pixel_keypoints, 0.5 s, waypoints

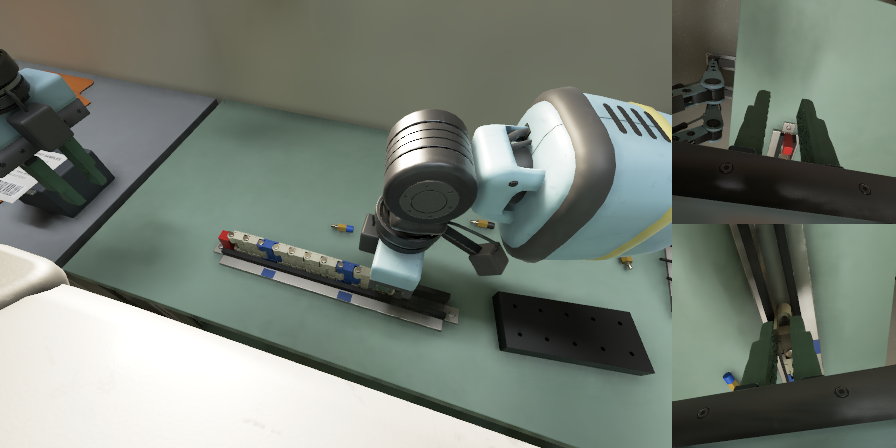R 73 75 408, -1 58 81, -30 78 -56, 13. L -326 -50 375, 0 58 81, 30 -78 55, 26. Base. Head 17 54. Camera 432, 0 -58 -81

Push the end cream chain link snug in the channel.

R572508497555570489552589507 L159312500 E500499
